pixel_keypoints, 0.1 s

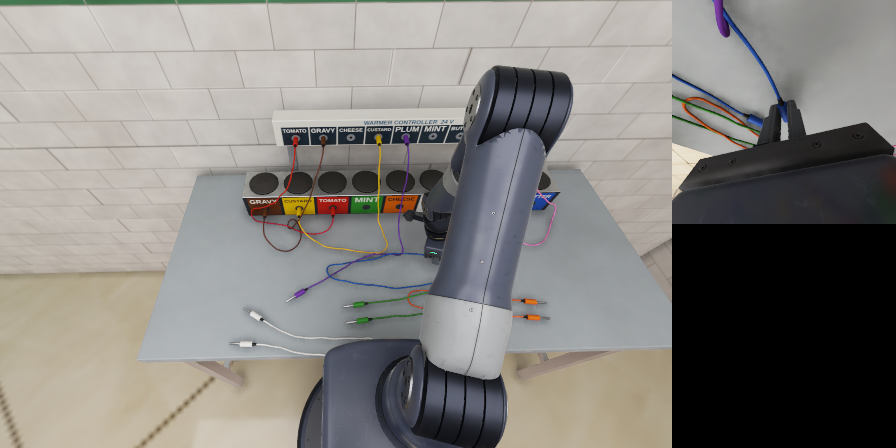R 286 95 856, 21 63 75, 38 -76 53, 12. Base. Head 0 55. Camera 1571, 0 -57 -82

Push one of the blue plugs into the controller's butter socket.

R607491440604538450605530443 B500500500
